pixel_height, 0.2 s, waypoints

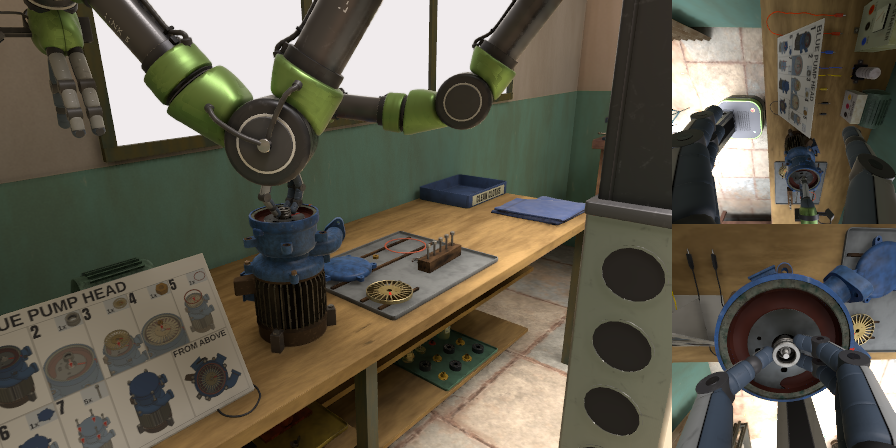R -130 290 1012, 0 100 5, 66 -4 75, 20, tips 0 -18 144, 12 18 146, -12 19 146. L -361 55 668, 0 100 0, -62 0 78, 126, tips 0 75 145, 12 -74 147, -12 -74 147. Base. Camera 592, -1 31 95, 100 4 0

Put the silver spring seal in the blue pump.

R282210298500500500485t500514495i500486495m500487495 L074120538500500500500 B500500500
